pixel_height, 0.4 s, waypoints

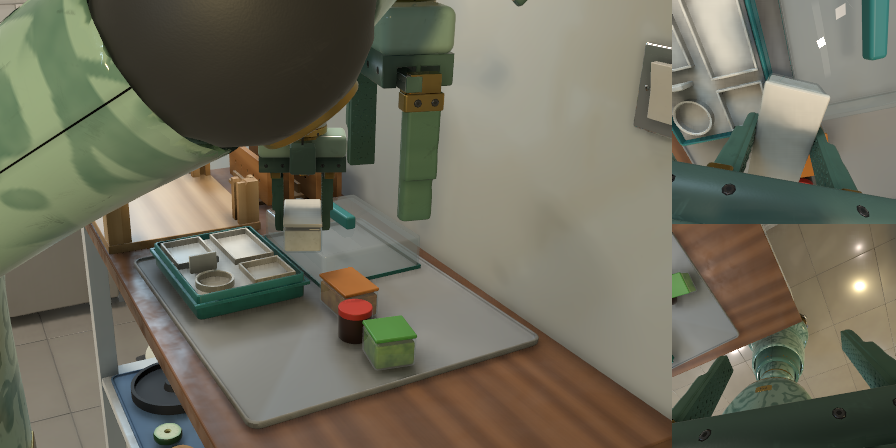R 37 181 544, 0 100 0, 26 0 -97, 110. L -40 399 995, 0 100 -1, 100 0 5, 50. Base. Camera 503, 0 38 93, 100 -1 0

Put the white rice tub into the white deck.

R384171322500500500500 L257206104500458501497 B500500500
